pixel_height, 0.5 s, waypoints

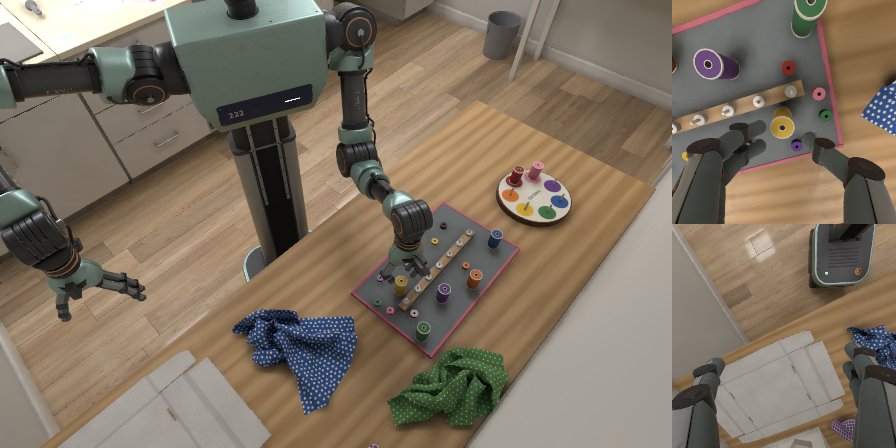R -506 785 404, 0 100 0, 93 0 36, 126, tips 0 -75 146, 12 74 147, -12 74 147. L 138 959 563, 0 100 0, -89 0 -45, 39, tips 0 28 146, 12 -27 147, -12 -27 147. Base. Camera 1056, -3 80 61, 100 3 0

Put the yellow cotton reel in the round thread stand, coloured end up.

R102303271 L400279072500500500501t500500500i500500500m500500500 B500500500
